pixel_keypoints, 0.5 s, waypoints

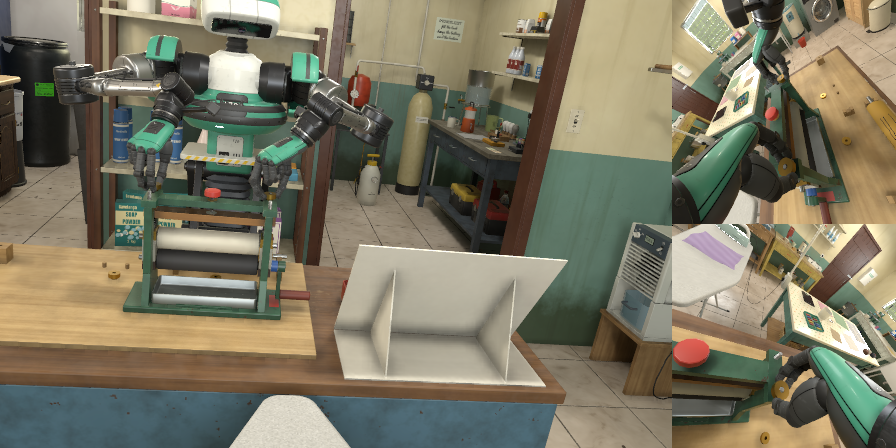R -394 -87 1247, -12 95 30, -29 26 -92, 19, tips 14 29 124, 24 64 126, 6 62 125, -10 41 57, -22 41 52. L -147 -69 1285, -12 94 31, 90 -2 43, 20, tips 17 -29 124, 23 -64 125, 6 -65 125, -10 -41 57, -22 -41 52. Base. Camera 630, 12 -94 -31

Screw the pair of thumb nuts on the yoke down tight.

R321356499325435501314441496t500498499i500504500m500503500r500500501l500500501 L438373498443452500423452496t500503500i500497500m500496500r500500501l500500501 B500500500
